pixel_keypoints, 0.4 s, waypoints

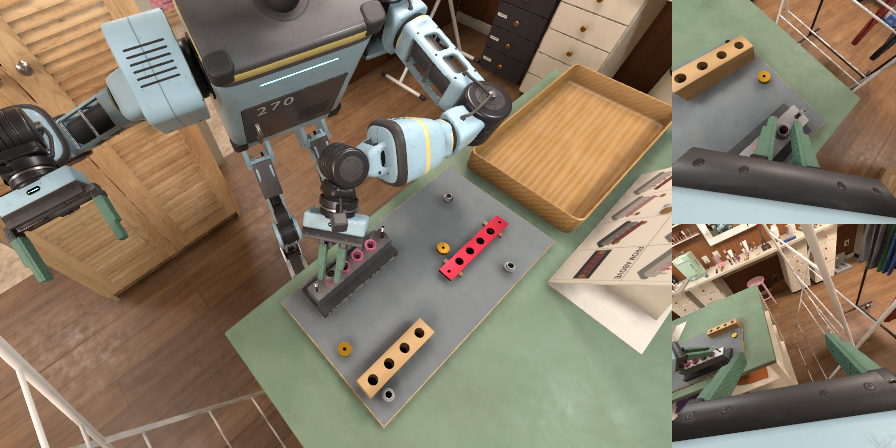R -388 44 526, 52 85 2, -84 52 -18, 110. L -12 95 655, -11 94 32, -97 -17 16, 21. Base. Camera 702, -5 -52 -85

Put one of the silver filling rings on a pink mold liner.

L500484500480568502506577498 B500500500
